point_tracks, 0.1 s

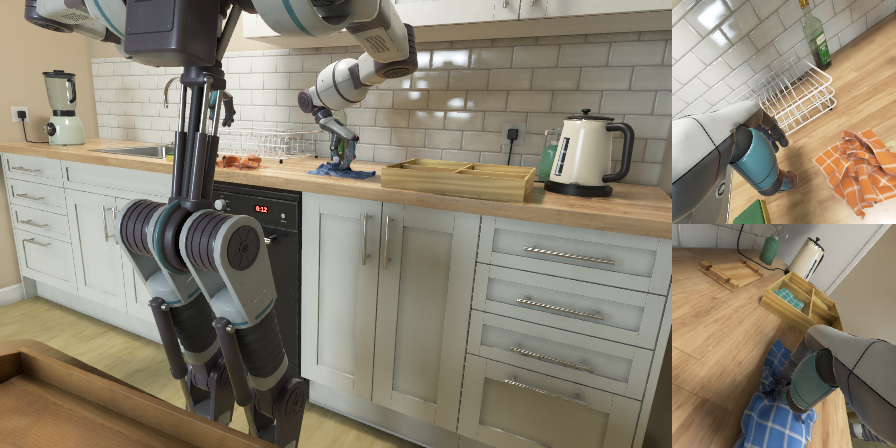R 29 -208 1533, -1 97 25, 88 13 -46, 0, tips 20 39 153, 28 58 153, 7 56 153. L -443 -394 1678, -3 97 26, -47 21 -86, 45, tips 22 -25 153, 30 -91 154, 5 -91 155. Base. Camera 1128, 3 -97 -25
0: (343.9, 129.4, 1.503)
1: (340.7, 163.9, 1.537)
2: (345.8, 164.3, 1.528)
3: (0.020, 0.039, 0.153)
4: (0.028, 0.058, 0.153)
5: (0.007, 0.056, 0.153)
10: (219.2, 88.6, 1.647)
11: (214.3, 121.2, 1.650)
12: (226.1, 121.0, 1.706)
13: (0.022, -0.025, 0.153)
14: (0.030, -0.091, 0.154)
15: (0.005, -0.091, 0.155)
base: (0.000, 0.000, 0.000)

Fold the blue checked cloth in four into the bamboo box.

0: (343.8, 130.3, 1.504)
1: (340.7, 164.8, 1.538)
2: (345.7, 165.2, 1.529)
3: (0.022, 0.052, 0.150)
4: (0.030, 0.060, 0.154)
5: (0.006, 0.065, 0.155)
10: (219.3, 88.8, 1.648)
11: (214.3, 121.3, 1.650)
12: (226.1, 121.1, 1.706)
15: (0.005, -0.091, 0.154)
